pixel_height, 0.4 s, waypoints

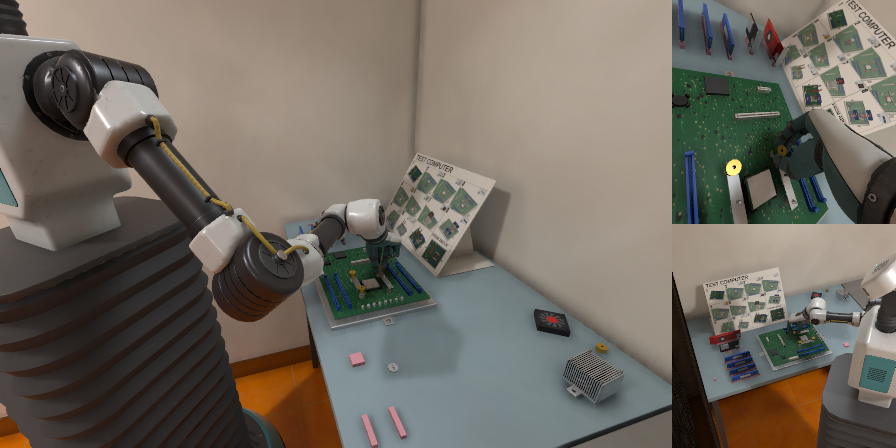R 91 454 723, 1 100 3, 48 -3 87, 8, tips 15 35 124, 23 59 125, 6 58 125, -10 40 59, -21 39 54. Base. Camera 510, -2 41 91, 100 6 0

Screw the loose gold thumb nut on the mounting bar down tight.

R378265058500592499492t502513496i498492497m500493497r500501497l500500499 B500500500
